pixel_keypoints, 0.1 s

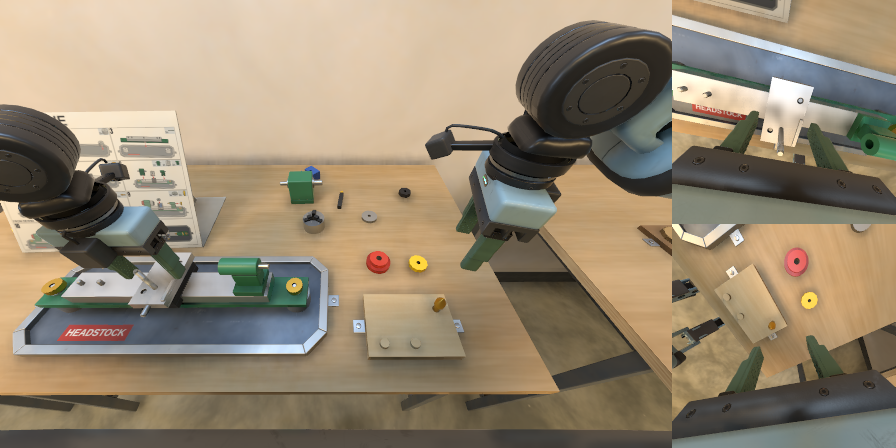R 195 28 334, -1 69 73, 27 -70 67, 61. L -297 75 367, 0 68 74, 100 0 0, 69. Base. Head 0 46. Camera 441, 0 -69 -72

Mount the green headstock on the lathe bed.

R671405657636529627626477611 L231452388330545416272545416 B500500500
